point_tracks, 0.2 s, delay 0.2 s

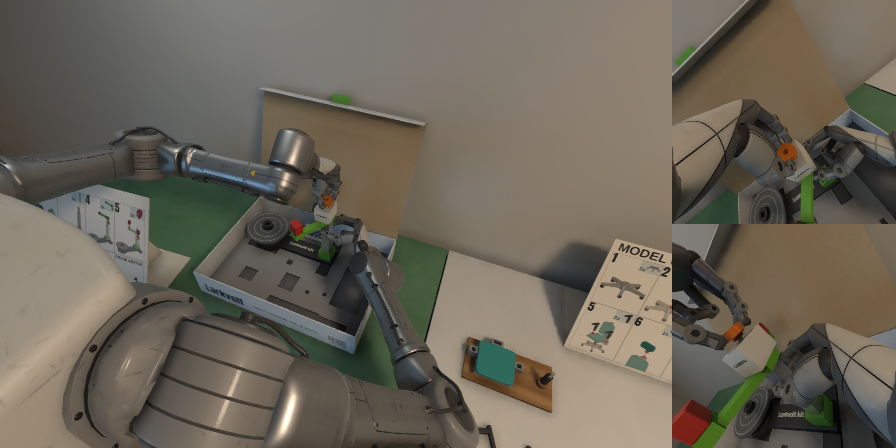R -24 11 977, -89 -14 44, 42 -65 63, 18, tips 16 34 134, 26 68 135, 7 68 135, -11 47 60. L -24 -63 900, -2 70 72, -47 63 -62, 25, tips 15 -31 134, 26 -72 135, 6 -72 135, -11 -44 68. Base. Camera 1678, 2 -70 -72
0: (366.3, 233.5, 0.924)
1: (323.3, 231.5, 0.965)
2: (329.3, 222.5, 0.989)
3: (0.016, 0.034, 0.134)
4: (0.026, 0.068, 0.135)
5: (0.007, 0.068, 0.135)
6: (-0.011, 0.047, 0.060)
10: (325.5, 159.8, 0.814)
11: (321.2, 203.7, 0.886)
12: (329.7, 193.4, 0.914)
13: (0.015, -0.031, 0.134)
14: (0.026, -0.072, 0.135)
15: (0.006, -0.072, 0.135)
16: (-0.011, -0.044, 0.068)
base: (0.000, 0.000, 0.000)

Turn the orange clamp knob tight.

0: (366.4, 233.4, 0.924)
1: (324.7, 229.6, 0.970)
2: (328.4, 224.0, 0.985)
3: (0.017, 0.065, 0.121)
4: (0.024, 0.055, 0.130)
5: (0.006, 0.053, 0.129)
10: (324.2, 160.1, 0.814)
11: (318.7, 199.6, 0.898)
12: (330.0, 197.9, 0.903)
13: (0.015, -0.044, 0.130)
14: (0.025, -0.063, 0.133)
15: (0.006, -0.063, 0.132)
16: (-0.011, -0.045, 0.063)
